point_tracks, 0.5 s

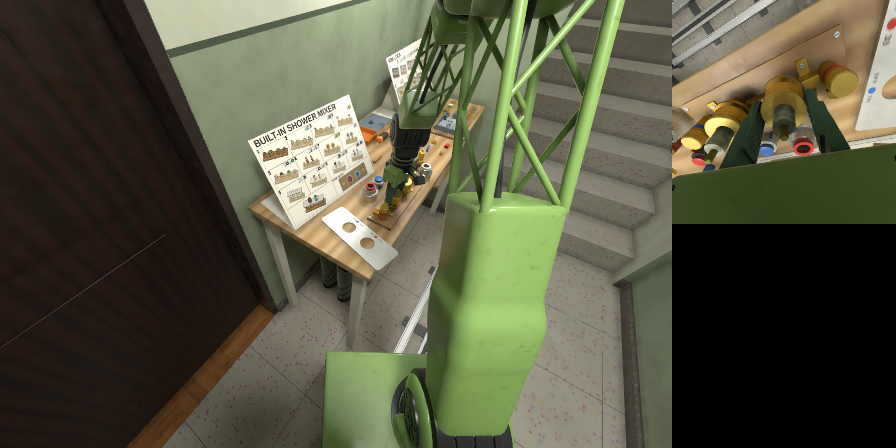R 194 -90 852, 0 65 76, -70 54 -46, 50. Camera 641, 0 -66 -75
0: (399.6, 167.0, 0.761)
1: (398.8, 191.3, 0.868)
2: (386.4, 201.5, 0.836)

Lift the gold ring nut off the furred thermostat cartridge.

0: (399.7, 167.0, 0.761)
1: (394.3, 190.6, 0.870)
2: (391.1, 202.3, 0.833)
